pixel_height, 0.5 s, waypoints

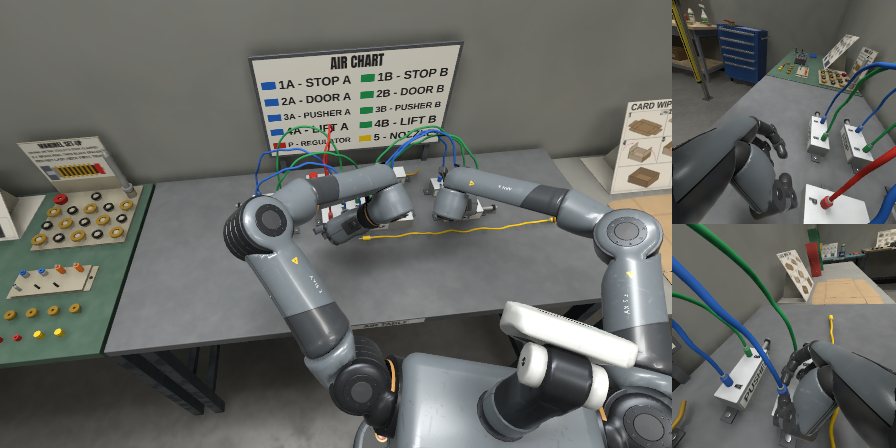R 324 795 738, -19 74 64, 98 15 12, 2, tips 17 33 108, 25 57 109, 6 45 63, -14 43 56. L -35 742 610, -28 74 61, 81 -16 57, 10, tips 18 -28 108, 26 -64 109, 6 -44 75, -13 -41 67. Base. Camera 854, -2 77 64, 100 3 0

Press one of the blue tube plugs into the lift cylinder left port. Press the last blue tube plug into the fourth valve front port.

R449202051499500500498t503515493i499485489m500499500r500499500 L330224112500500500501t500501500i500500500m500500499r500500499 B500500500
